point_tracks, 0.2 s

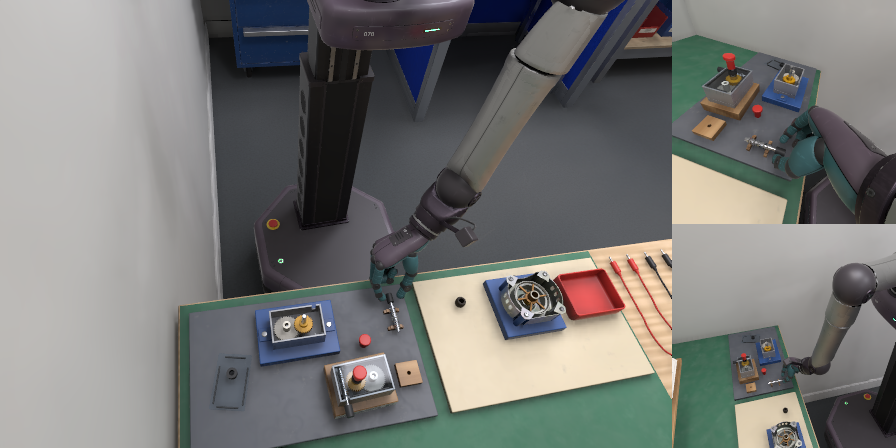R 105 132 835, 0 86 50, -98 10 -17, 10, tips 15 29 125, 15 65 125, 7 43 74, -10 40 66, -21 39 60. Camera 803, 9 -54 -83
0: (394.6, 239.3, 0.775)
1: (398.0, 291.7, 0.838)
2: (382.6, 293.8, 0.833)
3: (0.015, 0.029, 0.125)
4: (0.015, 0.065, 0.125)
5: (0.007, 0.043, 0.074)
6: (-0.010, 0.040, 0.066)
7: (-0.021, 0.039, 0.060)

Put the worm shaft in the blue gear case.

0: (392.9, 242.3, 0.785)
1: (395.4, 294.0, 0.848)
2: (382.5, 295.8, 0.843)
3: (0.015, 0.035, 0.125)
4: (0.015, 0.060, 0.125)
5: (0.006, 0.044, 0.074)
